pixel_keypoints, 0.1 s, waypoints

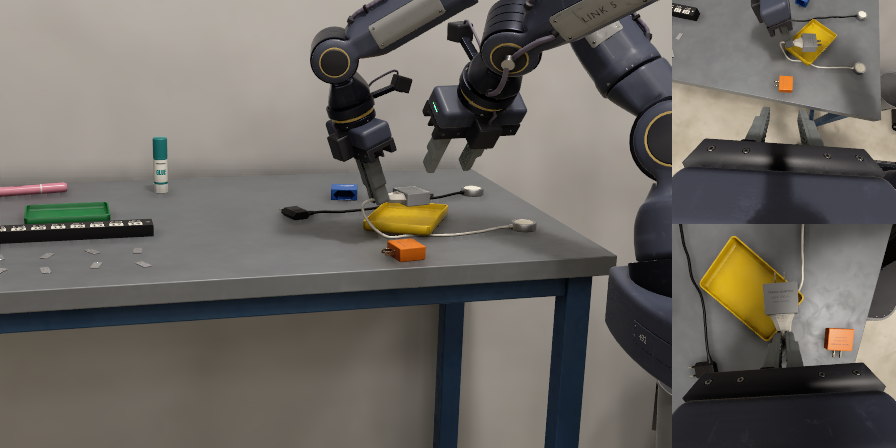R 63 -44 1629, 29 87 40, 49 23 -84, 6. L 144 -81 1393, -24 57 78, 94 -8 35, 40. Camera 1304, 2 -96 -26

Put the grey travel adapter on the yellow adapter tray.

R529349506542453509552456514 L644311501
